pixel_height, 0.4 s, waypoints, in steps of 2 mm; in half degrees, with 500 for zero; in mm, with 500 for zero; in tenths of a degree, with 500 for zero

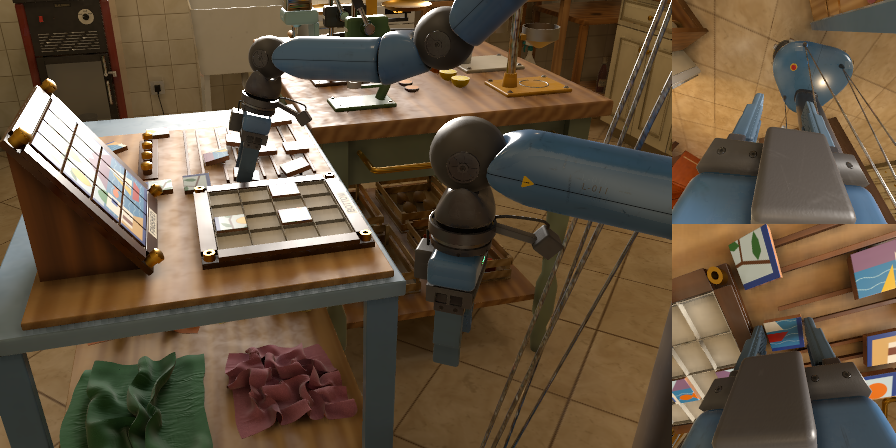R -184 484 1160, -27 96 -5, -16 0 99, 56. L 129 460 601, 0 100 0, 36 0 93, 56. Base. Camera 1399, -1 46 89, 100 1 0

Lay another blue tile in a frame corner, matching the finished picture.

R243169458500500500490 L452335470 B500500500
